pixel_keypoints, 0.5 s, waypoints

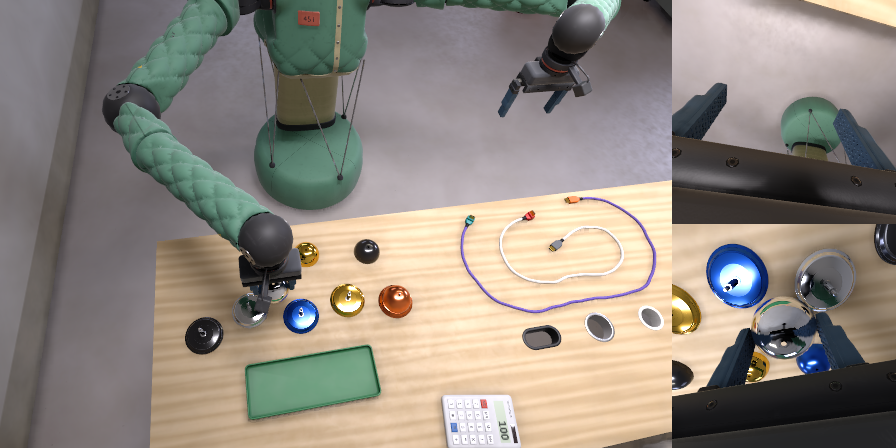R -130 129 852, -7 50 87, -98 12 -15, 63. L 452 -273 971, -8 50 86, -98 12 -16, 110. Camera 901, 8 -50 -86

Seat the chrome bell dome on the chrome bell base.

R402576493428606493392614494 L715265500
